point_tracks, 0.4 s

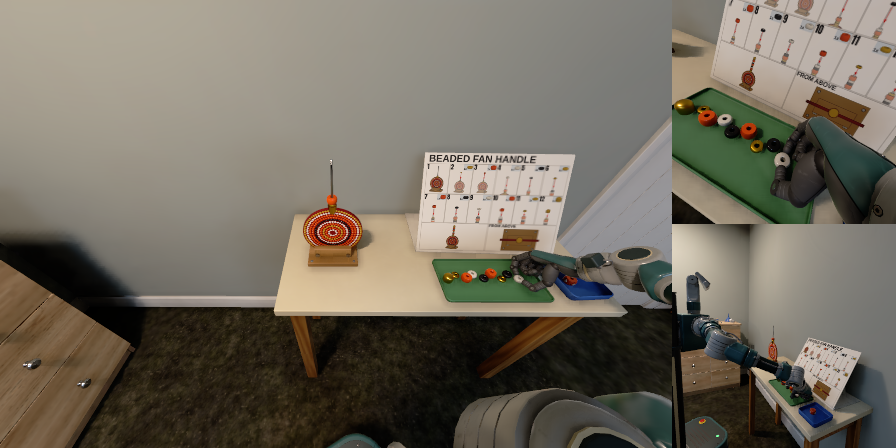R 512 156 645, -41 71 57, -11 -66 74, 10, tips 17 27 107, 18 62 109, 7 44 74, -10 40 66, -21 39 59. Base. Head -25 42. Camera 555, 0 -74 -67
0: (557.2, 251.1, 0.576)
1: (520.1, 282.9, 0.633)
2: (512.6, 273.9, 0.656)
3: (0.017, 0.027, 0.107)
4: (0.018, 0.062, 0.109)
5: (0.007, 0.044, 0.074)
6: (-0.010, 0.040, 0.066)
7: (-0.021, 0.039, 0.059)
base: (0.000, 0.000, 0.000)
head: (-0.437, 0.732)

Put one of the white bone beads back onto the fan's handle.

0: (560.4, 244.0, 0.560)
1: (520.7, 275.7, 0.621)
2: (515.6, 269.7, 0.636)
3: (0.017, 0.032, 0.105)
4: (0.019, 0.058, 0.106)
5: (0.007, 0.044, 0.070)
6: (-0.010, 0.040, 0.061)
7: (-0.020, 0.039, 0.056)
head: (-0.435, 0.733)
